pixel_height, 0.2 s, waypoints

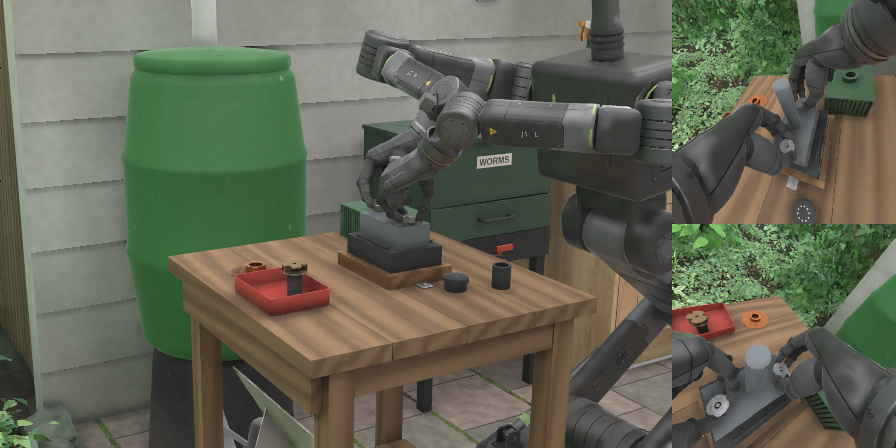R 83 401 1650, -14 94 -32, -93 -1 37, 18, tips 15 30 124, 24 63 125, 6 63 125, -10 43 56, -22 42 51. L 129 401 1565, 13 94 31, 93 0 -37, 18, tips 17 -30 124, 24 -62 125, 6 -63 124, -10 -42 56, -22 -42 51. Base. Camera 519, 0 26 97, 100 -1 0

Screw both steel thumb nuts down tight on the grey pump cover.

R379201118500524499486t503517495i498492497m500494497r500500500l500500500 L409212119501524500485t499483495i498508498m500506498r500500501l500500500 B500500500
